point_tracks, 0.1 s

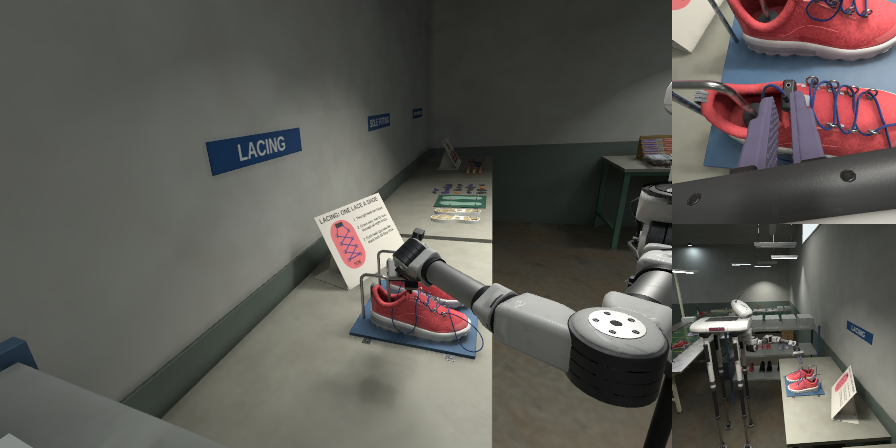R 201 147 920, 18 34 92, 98 -2 -19, 12. Base. Camera 639, -9 -94 -32
0: (410.2, 267.4, 0.810)
1: (403.2, 277.1, 0.923)
2: (415.1, 277.3, 0.917)
base: (0.000, 0.000, 0.000)

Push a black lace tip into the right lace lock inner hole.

0: (407.3, 255.9, 0.802)
1: (404.5, 270.8, 0.911)
2: (416.5, 272.2, 0.901)
